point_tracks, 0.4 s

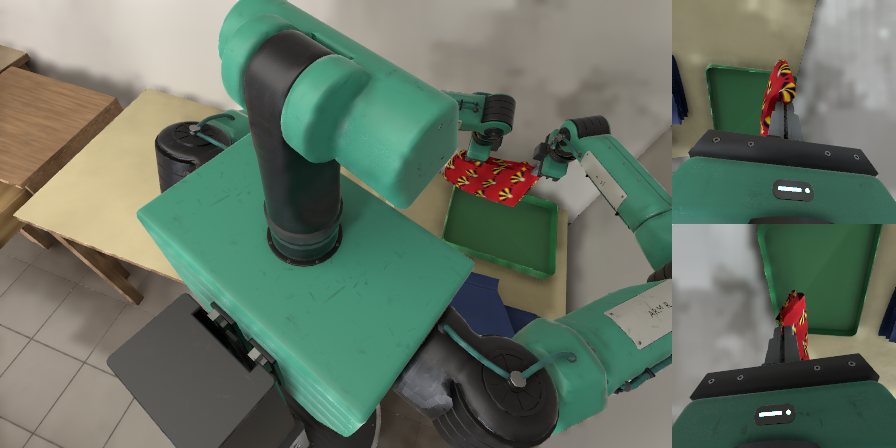R 535 -144 978, 6 22 97, -31 93 -19, 3. L 369 -189 998, 10 22 97, 31 -93 18, 2. Base. Camera 1006, 4 -55 -84
0: (560.0, 150.3, 0.861)
1: (536.8, 164.9, 0.980)
2: (535.0, 172.8, 0.975)
10: (483.7, 133.4, 0.882)
11: (471.9, 149.7, 1.000)
12: (469.9, 157.1, 0.997)
base: (0.000, 0.000, 0.000)

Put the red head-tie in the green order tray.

0: (559.1, 149.7, 0.860)
1: (536.2, 164.8, 0.979)
2: (534.5, 171.9, 0.975)
10: (482.7, 132.9, 0.882)
11: (471.1, 149.6, 1.000)
12: (469.2, 156.5, 0.996)
base: (0.020, -0.040, -0.029)
